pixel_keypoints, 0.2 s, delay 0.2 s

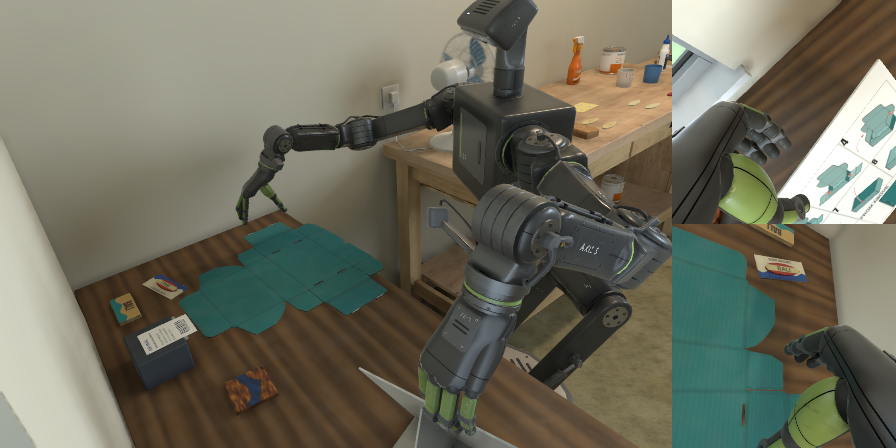R -207 -27 1373, 24 83 50, -95 30 -4, 96, tips 15 -12 123, 21 106 124, 4 106 125, -13 107 122, -28 104 102. L 154 195 567, 35 72 60, 78 -58 24, 47, tips 15 -16 124, 21 -78 125, 4 -77 125, -13 -78 122, -28 -80 109. Base. Camera 778, -10 -87 -49

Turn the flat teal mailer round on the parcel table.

R412450562445490559410509560t500500500 L605572675641639647607679656t500500500i500500500m500500500r500500500l500499500 B500500500
